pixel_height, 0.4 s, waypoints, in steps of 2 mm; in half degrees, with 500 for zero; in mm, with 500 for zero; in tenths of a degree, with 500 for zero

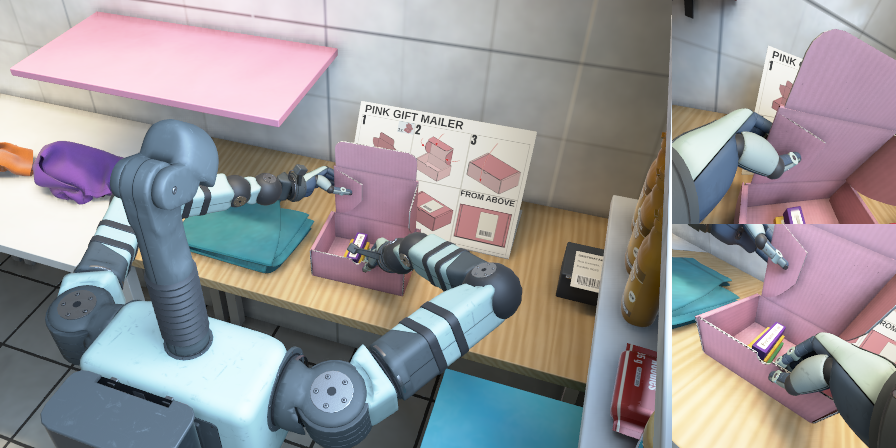R 41 1053 1073, -45 88 15, 30 -1 95, 0, tips 14 34 104, 18 43 105, 3 44 105, -10 43 101. L 4 959 1234, 92 37 -16, -16 -1 -99, 3, tips 13 -27 103, 17 -42 105, 3 -44 104, -10 -49 101. Base. Camera 1920, -2 65 76, 100 3 0

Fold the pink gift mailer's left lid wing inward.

R366267432498500500500t500500500i500500500m500500500r500501501 L349188479500500500497t502478491i498519491m501509496r500500500 B500500500
